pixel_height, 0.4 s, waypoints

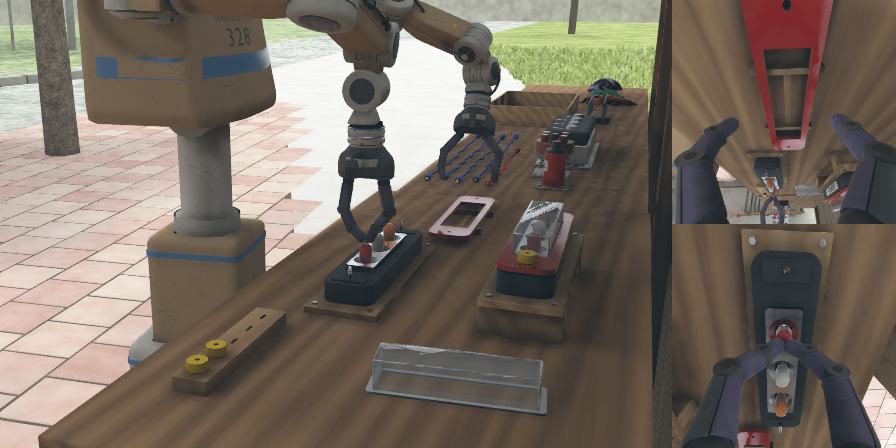R 48 374 1228, 0 100 0, -93 0 36, 0, tips 0 -8 146, 0 7 147. L 292 378 1686, -14 91 -38, 94 0 -35, 98, tips 0 58 146, 0 -57 147. Base. Camera 476, 0 28 96, 100 0 0

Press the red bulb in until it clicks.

R364238091t500524486i500466478 L467173097500500500501t500499500i500500500 B500500500
